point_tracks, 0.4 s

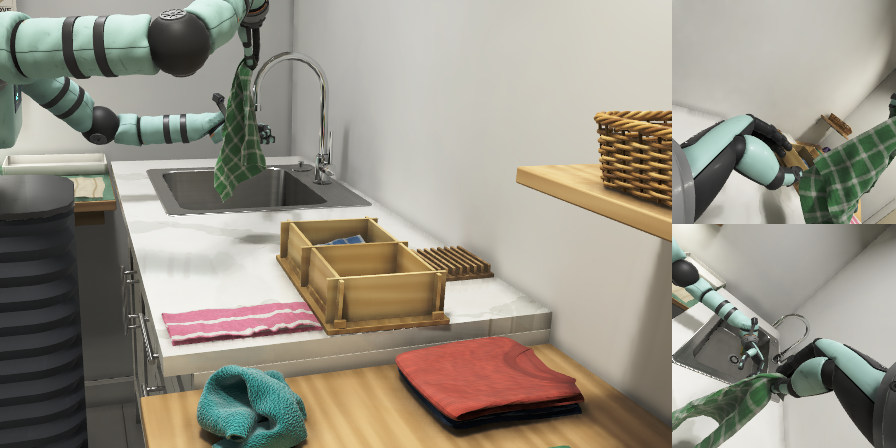R -170 -322 1436, -3 88 47, 4 -47 88, 0, tips 12 35 105, 18 44 106, 4 43 106. L -184 -194 1612, 0 31 -95, -100 -4 -1, 24, tips 13 -21 104, 17 -58 105, 4 -58 105. Base. Camera 443, 3 -96 -27
0: (247.6, -2.4, 1.380)
1: (248.4, 61.4, 1.427)
2: (249.9, 58.7, 1.445)
3: (0.012, 0.035, 0.105)
4: (0.018, 0.044, 0.106)
5: (0.004, 0.043, 0.106)
10: (257.7, 125.8, 1.726)
11: (242.3, 135.3, 1.612)
12: (262.0, 136.1, 1.612)
13: (0.013, -0.021, 0.104)
14: (0.017, -0.058, 0.105)
15: (0.004, -0.058, 0.105)
base: (0.000, 0.000, 0.000)

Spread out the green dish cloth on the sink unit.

0: (249.0, -2.5, 1.378)
1: (248.2, 61.3, 1.425)
2: (247.8, 58.6, 1.443)
3: (0.014, 0.048, 0.101)
4: (0.017, 0.035, 0.102)
5: (0.004, 0.038, 0.104)
10: (259.3, 126.6, 1.717)
11: (242.2, 135.5, 1.603)
12: (262.0, 136.4, 1.602)
14: (0.017, -0.057, 0.105)
15: (0.003, -0.058, 0.105)
